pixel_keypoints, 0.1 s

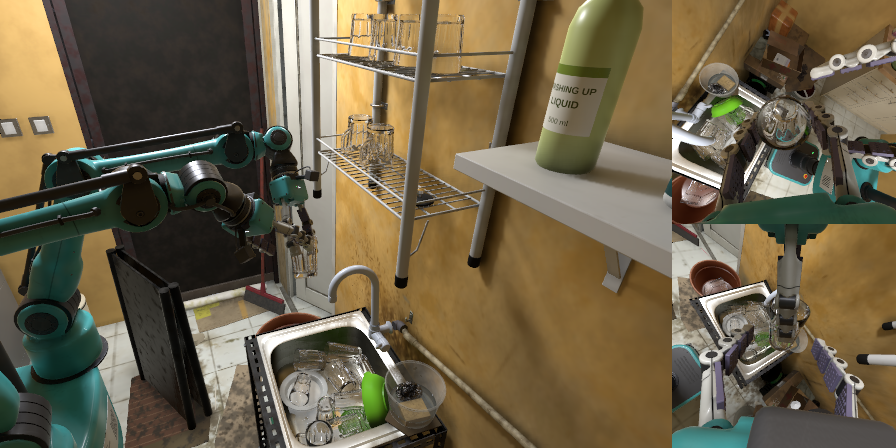R -101 49 836, 45 43 78, 89 -12 -45, 86. L -74 54 885, 26 95 -15, -45 -2 -89, 62. Camera 1792, 1 -88 -48

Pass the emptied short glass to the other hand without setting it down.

R430508540443546532481539538 L454459501458535506475533495
